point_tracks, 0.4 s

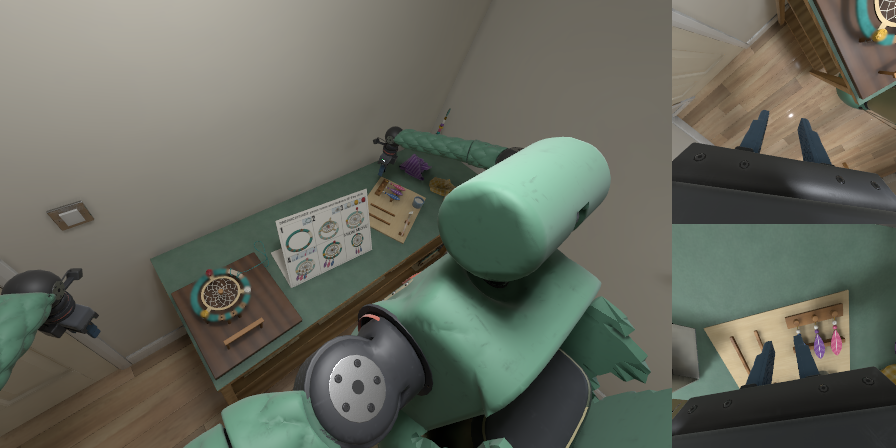R 231 -263 1525, -16 63 76, 49 -62 61, 28. L -627 264 756, -16 63 76, 97 24 0, 42. Base. Camera 1130, 16 -63 -76
0: (388.0, 151.4, 1.434)
1: (379.1, 173.1, 1.511)
2: (382.9, 168.2, 1.540)
10: (57.4, 309.5, 0.664)
11: (95.4, 332.1, 0.756)
12: (71.3, 326.1, 0.756)
base: (0.000, 0.000, 0.000)

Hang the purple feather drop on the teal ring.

0: (392.3, 155.3, 1.516)
1: (383.8, 175.7, 1.593)
2: (387.1, 170.9, 1.623)
10: (57.4, 309.4, 0.664)
11: (95.4, 332.1, 0.756)
12: (71.4, 326.0, 0.756)
